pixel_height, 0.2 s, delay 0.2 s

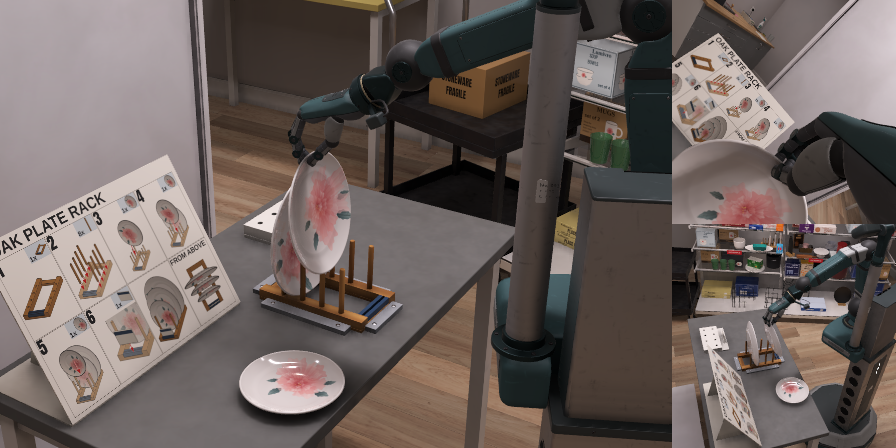R -37 616 1451, -20 97 13, -90 -23 36, 0, tips 16 48 121, 22 61 124, 6 61 123. Base. Camera 939, 0 45 89, 100 0 0

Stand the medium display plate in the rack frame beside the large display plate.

R329137333527512537500t503528483i499485494m500489495 B500500500
